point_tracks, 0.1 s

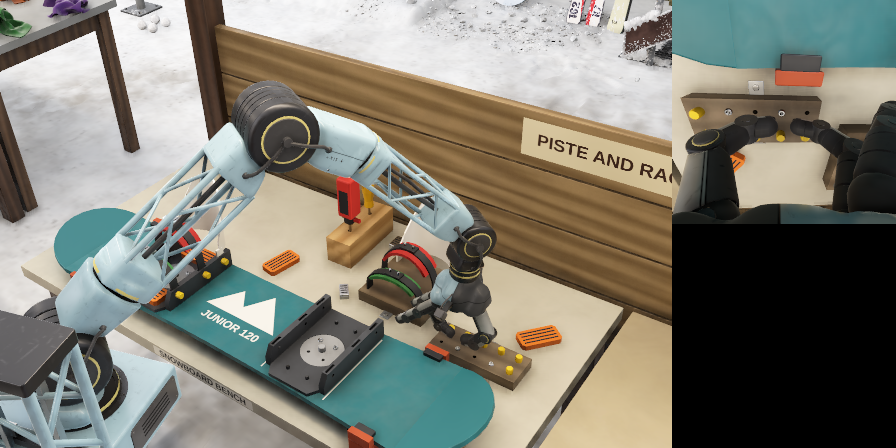R 252 238 1688, 1 80 60, -79 -36 50, 15, tips 0 -20 158, 30 122 159, 0 18 160, -30 123 158. Base. Camera 1239, -6 -81 -58
0: (460.7, 294.2, 1.616)
1: (463.4, 340.9, 1.679)
2: (449.0, 333.7, 1.697)
3: (0.000, -0.020, 0.158)
4: (0.030, 0.122, 0.159)
5: (0.000, 0.018, 0.160)
6: (-0.030, 0.123, 0.158)
base: (0.000, 0.000, 0.000)

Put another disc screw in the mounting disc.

0: (460.7, 295.8, 1.618)
1: (463.4, 342.4, 1.682)
2: (448.9, 335.1, 1.699)
4: (0.030, 0.126, 0.156)
6: (-0.030, 0.125, 0.157)
